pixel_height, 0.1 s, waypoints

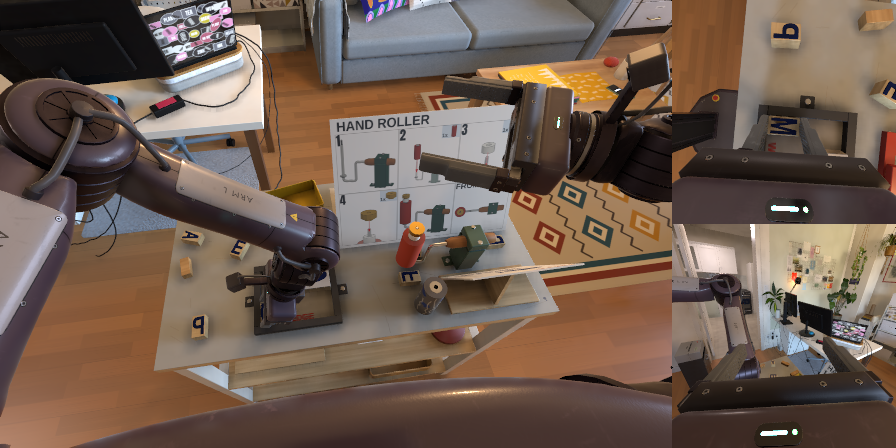R 121 242 300, -93 7 35, 34 -13 93, 110. L -145 658 227, -40 91 -6, -15 0 99, 44. Base. Head -8 56. Camera 692, 0 83 56, 100 0 0

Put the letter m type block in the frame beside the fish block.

R442121450500500500500 L265310032499501501490 B500500500 E501500
